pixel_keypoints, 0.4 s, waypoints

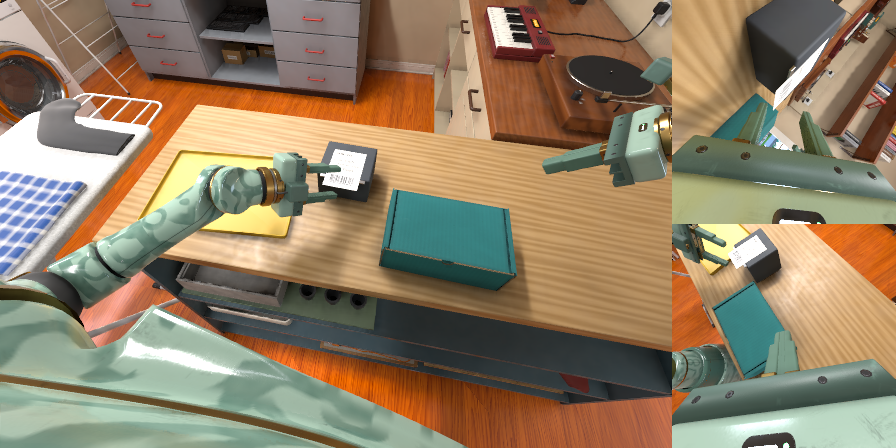R 351 -95 470, -55 11 83, 57 -67 46, 0. L -9 -86 596, 83 -13 54, 14 -89 -44, 47. Base. Head 22 56. Camera 1384, 0 -56 -83

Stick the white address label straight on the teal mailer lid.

R824371500 L443440522497427538496441503 B500500500
